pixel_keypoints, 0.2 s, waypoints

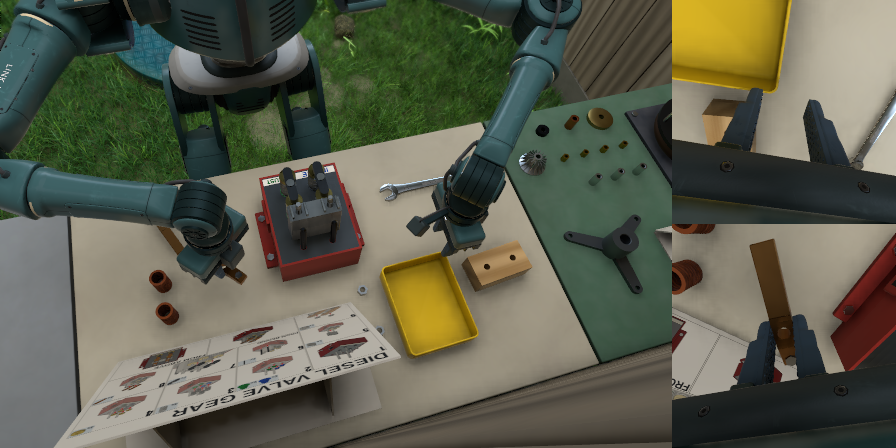R -191 70 819, -6 42 90, 51 -76 39, 18. L 196 27 878, -3 42 91, -23 -89 40, 39. Base. Camera 881, 5 -43 -90

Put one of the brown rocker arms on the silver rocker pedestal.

R410453431411513444426499437 L646510520616531515634570519 B500500500
